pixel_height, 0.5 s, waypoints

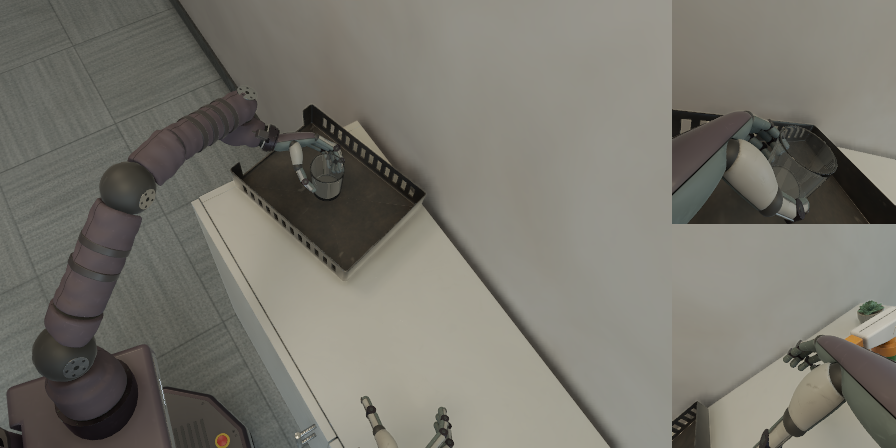R 149 1014 161, 10 50 86, 98 7 -16, 114, tips 15 -24 137, 21 109 141, 4 109 141, -13 110 136, -28 111 118. L 13 1173 729, 58 48 -65, -77 6 -64, 70, tips 15 2 140, 21 -84 141, 4 -84 140, -13 -79 135, -28 -80 121. Camera 1260, 3 89 46, 100 -3 0

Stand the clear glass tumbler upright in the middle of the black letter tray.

R402408245500500500500 L324180069500500500485t501480500i500512499m500507499r500501500l500500500
